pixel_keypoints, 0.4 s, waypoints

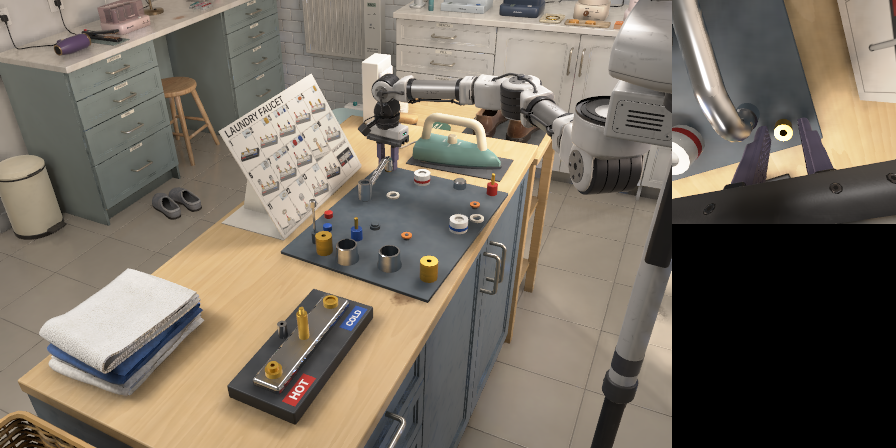R 147 -170 1755, 6 84 53, -79 -29 55, 31. Base. Camera 838, -5 -84 -54

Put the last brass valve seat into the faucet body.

R550352501553411506547409496 B500500500
